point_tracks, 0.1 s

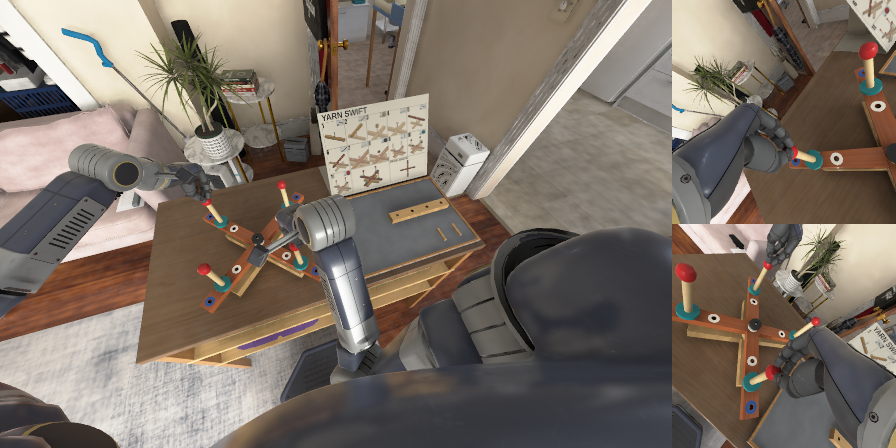R -96 40 535, -2 55 83, -58 -69 44, 4, tips 15 37 124, 24 58 125, 6 54 124, -10 41 63, -21 39 57. L -359 -76 611, 0 54 84, -8 84 -54, 2, tips 14 -38 124, 21 -51 124, 4 -59 125, -13 -51 122, -27 -53 109. Base. Head -19 56. Camera 671, 0 -56 -83
0: (286.6, 209.6, 0.435)
1: (297.3, 243.5, 0.530)
2: (292.2, 236.2, 0.541)
3: (0.015, 0.037, 0.124)
4: (0.024, 0.058, 0.125)
5: (0.006, 0.054, 0.124)
6: (-0.010, 0.041, 0.063)
7: (-0.021, 0.039, 0.057)
10: (177.7, 161.1, 0.510)
11: (201.8, 198.3, 0.605)
12: (205.0, 192.2, 0.617)
13: (0.014, -0.038, 0.124)
14: (0.021, -0.051, 0.124)
15: (0.004, -0.059, 0.125)
16: (-0.013, -0.051, 0.122)
17: (-0.027, -0.053, 0.109)
base: (0.000, 0.000, 0.000)
head: (-0.329, 0.976)

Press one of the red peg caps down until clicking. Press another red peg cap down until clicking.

0: (286.8, 211.7, 0.444)
1: (297.5, 244.6, 0.539)
2: (293.5, 238.7, 0.548)
3: (0.016, 0.045, 0.122)
4: (0.024, 0.055, 0.124)
5: (0.006, 0.053, 0.124)
10: (180.0, 164.9, 0.521)
11: (203.3, 201.3, 0.615)
12: (206.3, 195.8, 0.626)
13: (0.016, -0.046, 0.122)
15: (0.004, -0.056, 0.125)
head: (-0.327, 0.975)
